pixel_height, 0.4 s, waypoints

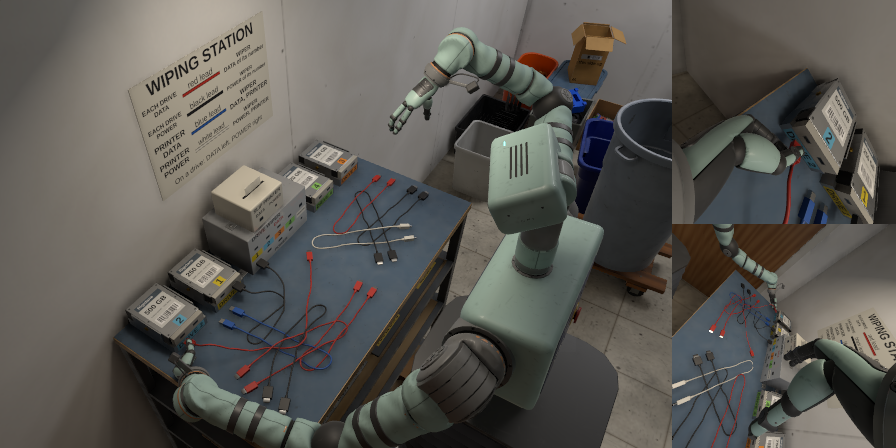R 180 769 1093, -9 98 15, -85 0 -53, 81, tips 13 -10 103, 18 89 104, 3 90 105. L -333 1097 678, 11 14 98, 67 -74 2, 0, tips 29 -38 102, 14 -42 105, 6 -37 54. Base. Camera 1132, 0 71 70, 100 0 0

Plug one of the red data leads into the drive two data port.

R410122363t500500500 L194345037t488484493i504521489m500499499 B500500500
